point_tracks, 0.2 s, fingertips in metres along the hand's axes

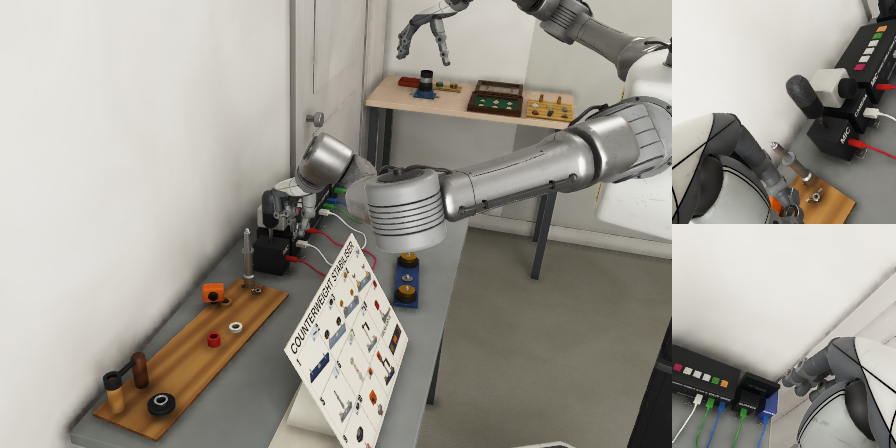R 219 -418 1579, -3 88 48, -83 -29 48, 104, tips 9 -10 133, 25 112 135, 7 113 135, -11 113 131. L -85 9 1346, -4 88 48, 67 38 -64, 4, tips 16 -35 134, 18 -61 135, 7 -49 68, -11 -47 60. Base. Camera 1703, 3 -88 -48
0: (426.8, 6.5, 1.522)
1: (444.6, 60.4, 1.549)
2: (400.5, 52.5, 1.609)
3 thumb: (0.009, -0.010, 0.133)
4 index: (0.025, 0.112, 0.135)
5 middle: (0.007, 0.113, 0.135)
6 ring: (-0.011, 0.113, 0.131)
10: (295.5, 175.9, 1.289)
11: (298.7, 229.2, 1.339)
12: (291.7, 225.0, 1.354)
13 thumb: (0.016, -0.035, 0.134)
14 index: (0.018, -0.061, 0.135)
15 middle: (0.007, -0.049, 0.068)
16 ring: (-0.011, -0.047, 0.060)
base: (0.000, 0.000, 0.000)

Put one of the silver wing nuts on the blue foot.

0: (426.6, 6.7, 1.524)
1: (444.3, 60.5, 1.551)
2: (400.3, 52.6, 1.611)
10: (295.4, 175.7, 1.290)
11: (298.0, 228.7, 1.341)
12: (292.1, 225.1, 1.354)
13 thumb: (0.019, -0.048, 0.130)
14 index: (0.019, -0.051, 0.131)
15 middle: (0.007, -0.048, 0.068)
16 ring: (-0.011, -0.046, 0.061)
base: (0.016, -0.063, 0.068)
